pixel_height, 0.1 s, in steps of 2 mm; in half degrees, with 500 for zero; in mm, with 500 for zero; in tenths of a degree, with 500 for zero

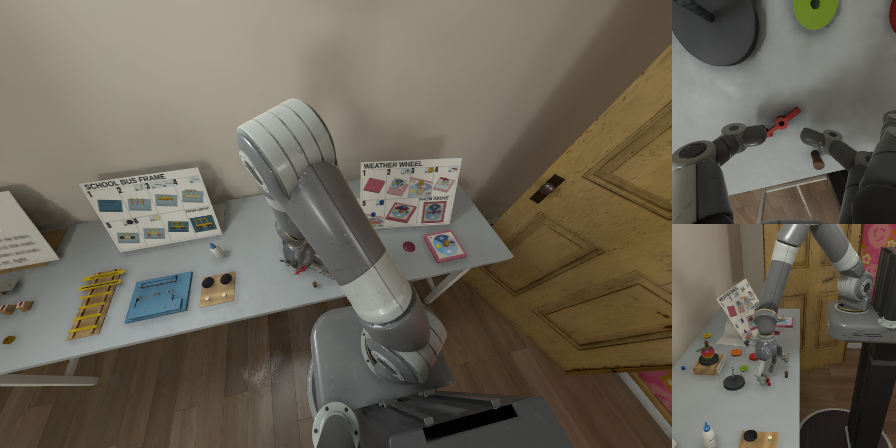R -129 825 383, 0 100 0, 99 0 -15, 41, tips 0 -34 158, 30 124 157, 0 31 160, -30 124 157. Base. Camera 1707, 0 81 58, 100 0 0

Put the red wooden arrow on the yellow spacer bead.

R303265440500500500500t500499500i500500500m500500500r500500500 B500500500
